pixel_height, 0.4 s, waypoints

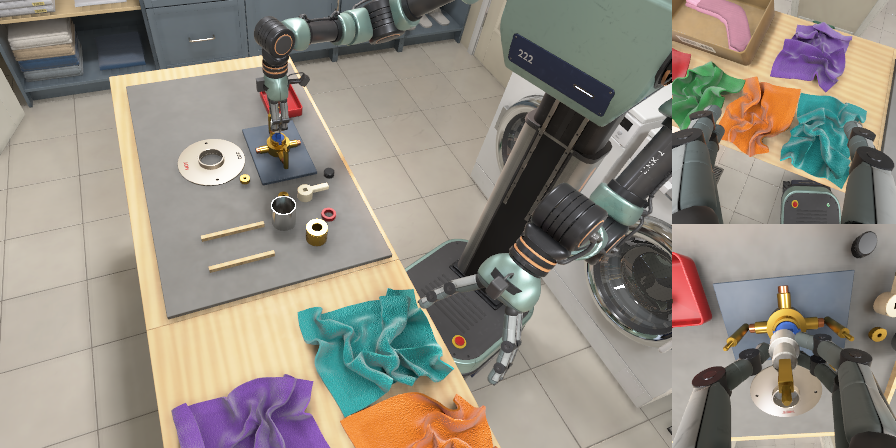R -96 814 984, -1 100 0, 32 0 -95, 23, tips 0 -22 145, 12 19 146, -12 17 146. L 241 664 326, -45 82 -36, -62 0 79, 126, tips 0 75 145, 12 -74 147, -12 -74 147. Base. Camera 933, 6 78 62, 100 -7 0

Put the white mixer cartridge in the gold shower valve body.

R276121118500500500485t500513495i500489496m500490496 L461334269500500499500 B500500500
